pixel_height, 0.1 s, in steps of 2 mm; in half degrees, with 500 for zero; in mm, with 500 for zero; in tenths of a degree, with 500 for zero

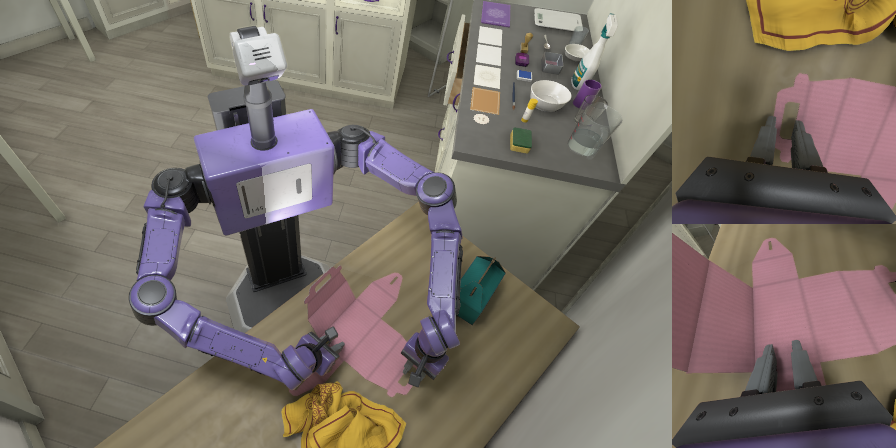R 27 1076 410, 47 70 53, 75 0 -66, 24. L 226 1063 331, -11 99 -11, -75 -1 66, 24. Base. Camera 1916, 2 80 60, 100 -3 0

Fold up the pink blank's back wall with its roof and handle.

R334343417500500501500 L413377418510500490500 B500500500
